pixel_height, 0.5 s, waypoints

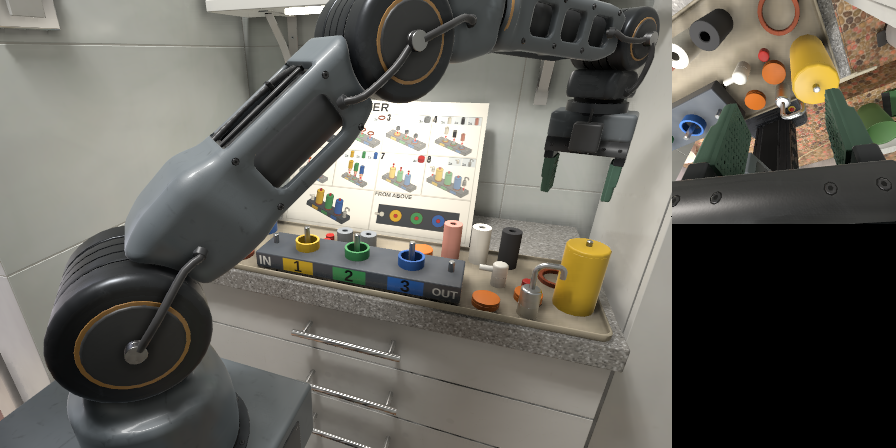R 343 178 530, 0 100 -1, 79 0 -61, 64. Camera 364, -1 40 91, 100 2 0

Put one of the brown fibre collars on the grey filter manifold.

R568235089501507500500
